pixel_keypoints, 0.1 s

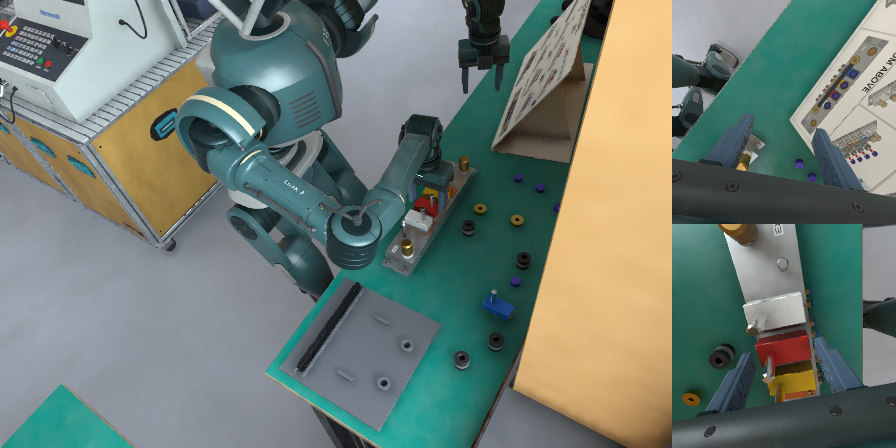R 208 -53 1151, 18 62 76, -82 -33 46, 64. L 356 -338 1234, 17 62 76, 98 -5 -18, 64. Base. Camera 961, -17 -62 -76

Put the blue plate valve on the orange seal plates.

R593395451612460459577451452 L646228500 B500500500
